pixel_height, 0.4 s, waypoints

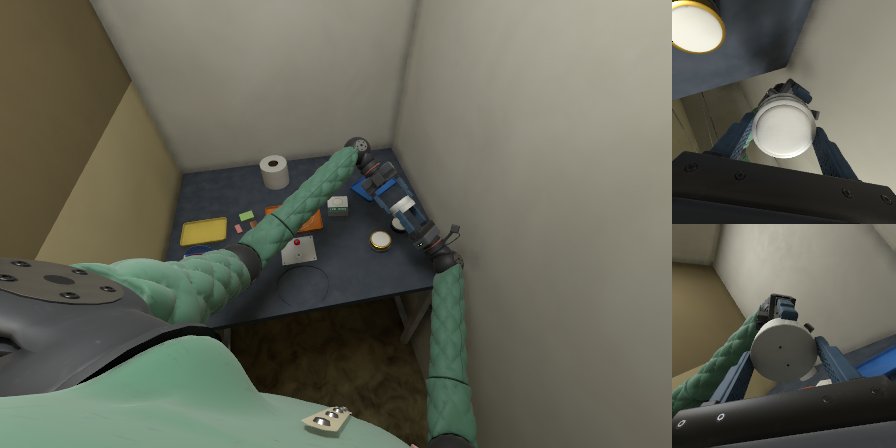R 217 679 618, -60 -41 68, 58 36 73, 77. L 196 665 639, 63 49 -61, 74 -63 25, 74. Camera 870, 0 77 64, 100 0 0

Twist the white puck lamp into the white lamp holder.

R404209193498498504486 L397201206502501498486
